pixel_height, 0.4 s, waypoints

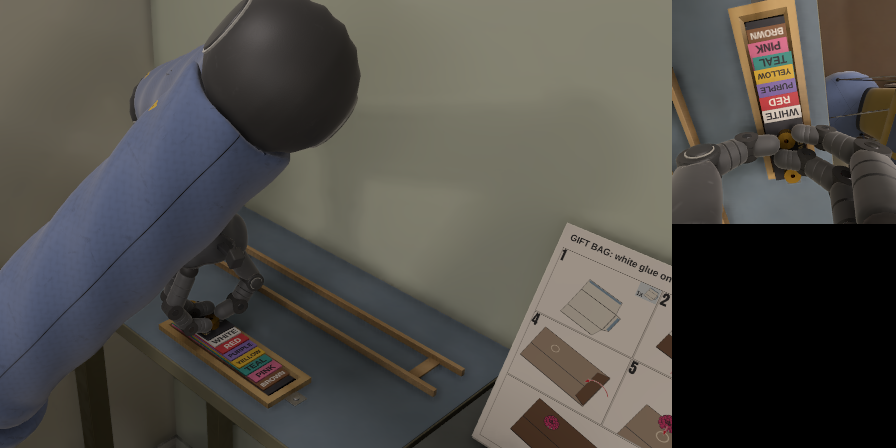R -147 740 1037, 1 100 -1, -85 1 -53, 3, tips 0 -17 158, 15 18 161, -15 -1 155. Base. Camera 775, 2 48 87, 100 -4 0

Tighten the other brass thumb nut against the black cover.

R211319035501518501497t500510495i500486491m500500500 B500500500
